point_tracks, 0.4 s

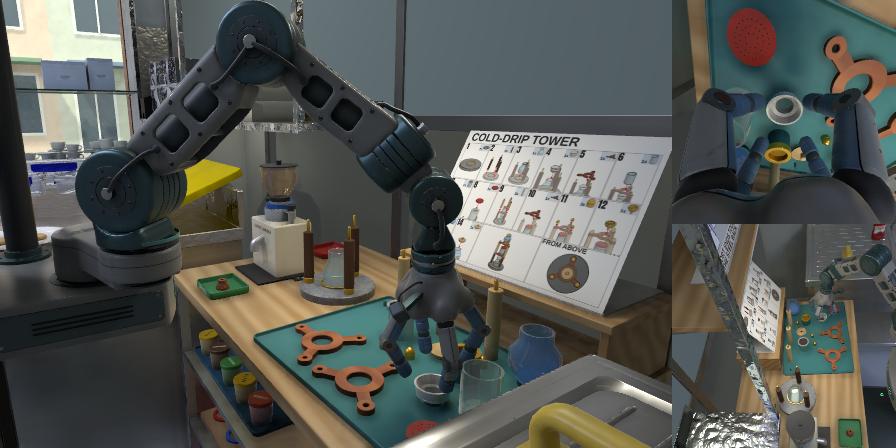R 149 207 710, 9 94 34, -13 -32 94, 73, tips 0 -46 158, 46 0 158, 0 46 158, -46 0 157. Base. Camera 1192, 0 -97 -23
0: (432.8, 289.6, 0.669)
1: (444.9, 380.1, 0.666)
2: (424.6, 343.1, 0.753)
3: (0.000, -0.046, 0.158)
4: (0.046, 0.000, 0.158)
5: (0.000, 0.046, 0.158)
6: (-0.046, 0.000, 0.157)
base: (0.000, 0.000, 0.000)

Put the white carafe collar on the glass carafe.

0: (432.3, 294.4, 0.672)
1: (444.7, 384.5, 0.669)
2: (424.5, 347.2, 0.756)
4: (0.045, 0.000, 0.158)
5: (0.000, 0.045, 0.158)
6: (-0.045, 0.000, 0.157)
base: (0.000, 0.000, 0.001)
